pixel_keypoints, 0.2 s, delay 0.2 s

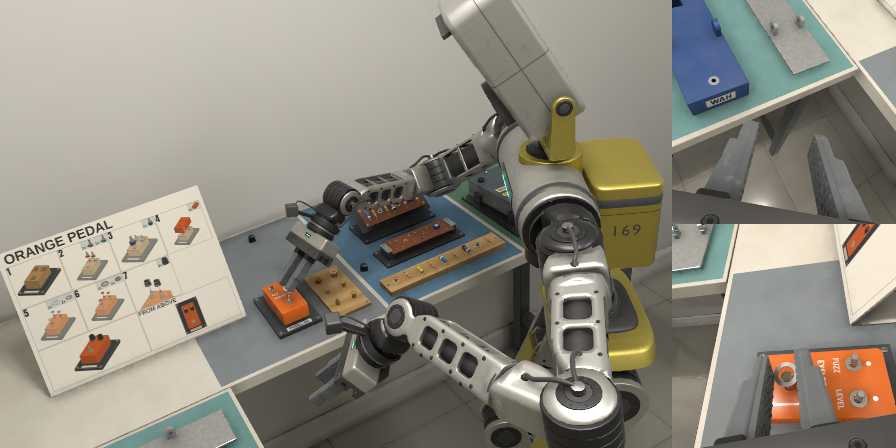R -101 122 1508, -54 84 -2, -59 -36 72, 18. L -22 256 1146, -62 57 53, 19 -55 81, 39. Base. Camera 982, -14 -84 -53

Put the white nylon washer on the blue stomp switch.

R483516501456593503447583500 B500500500
